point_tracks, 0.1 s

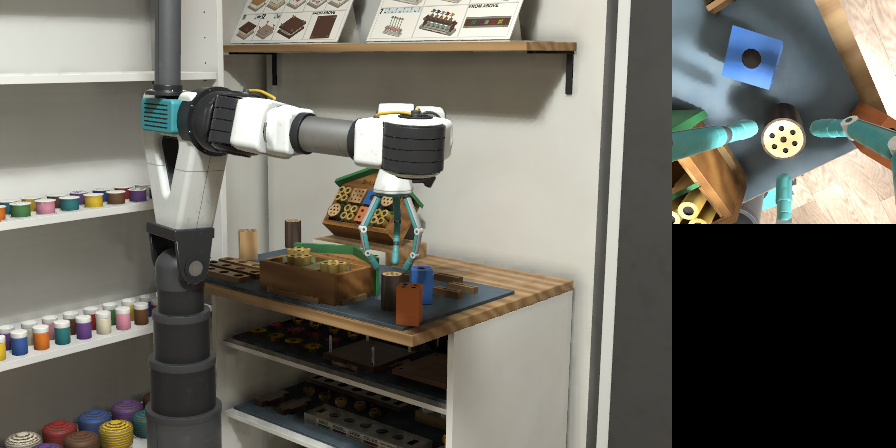R 118 82 1956, 0 98 18, -21 17 -96, 55, tips 0 -34 200, 29 17 200, -30 17 200. Base. Camera 1370, 0 -98 -18
0: (392.4, 205.2, 1.935)
1: (394.4, 258.7, 1.992)
2: (389.0, 266.3, 1.920)
3: (0.000, -0.034, 0.200)
4: (0.029, 0.017, 0.200)
5: (-0.030, 0.017, 0.200)
base: (0.000, 0.000, 0.000)

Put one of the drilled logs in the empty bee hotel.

0: (392.1, 208.1, 1.938)
1: (394.1, 261.4, 1.995)
2: (388.7, 269.2, 1.923)
